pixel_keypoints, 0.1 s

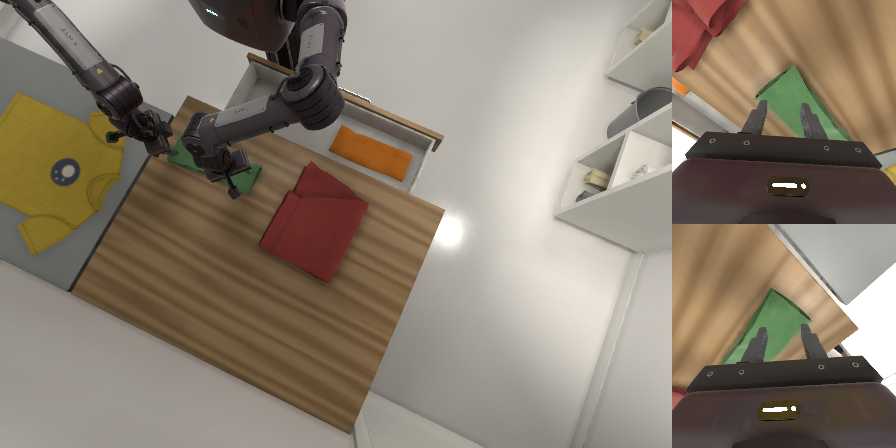R -482 -234 1138, 5 7 100, -35 -93 8, 48. L -281 -145 1122, 5 7 100, -94 34 2, 47. Base. Camera 2011, 0 -19 -98

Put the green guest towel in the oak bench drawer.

R316357502341393501331363503 L389403502391425501413417502
